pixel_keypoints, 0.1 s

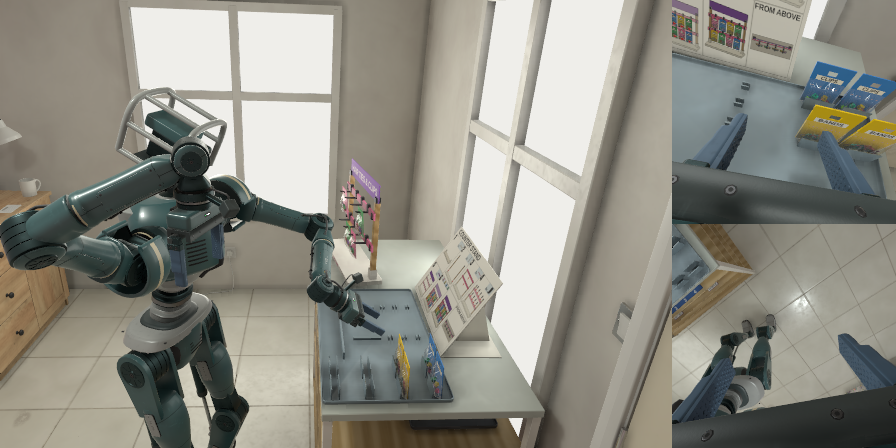R -255 78 895, -3 92 38, -32 35 -88, 110. L 123 292 1410, 81 52 29, 8 39 -92, 76. Base. Camera 933, 3 -92 -38

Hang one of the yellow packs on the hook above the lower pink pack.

R359471500 L511629475547674473542644475 B500500500
